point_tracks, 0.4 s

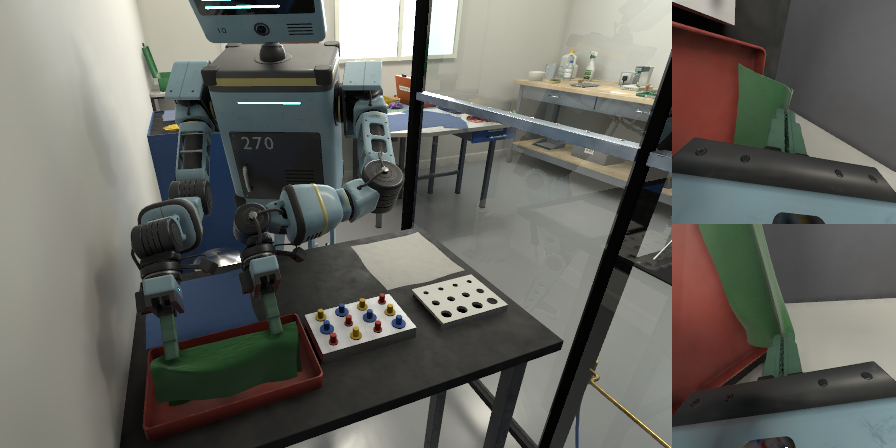R -278 218 664, 26 91 -32, 22 -38 -90, 2. L -110 190 715, 28 91 -32, 23 -38 -90, 2. Base. Camera 629, -2 -89 -45
0: (162.5, 283.7, 0.702)
1: (172.3, 352.2, 0.674)
2: (170.2, 351.2, 0.654)
10: (260.2, 265.2, 0.753)
11: (275.4, 326.1, 0.705)
12: (274.3, 327.9, 0.725)
base: (0.000, 0.000, 0.000)

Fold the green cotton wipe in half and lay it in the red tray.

0: (162.4, 283.7, 0.702)
1: (172.1, 352.3, 0.675)
2: (169.9, 351.2, 0.654)
10: (260.3, 265.2, 0.753)
11: (275.6, 326.0, 0.705)
12: (274.4, 327.8, 0.726)
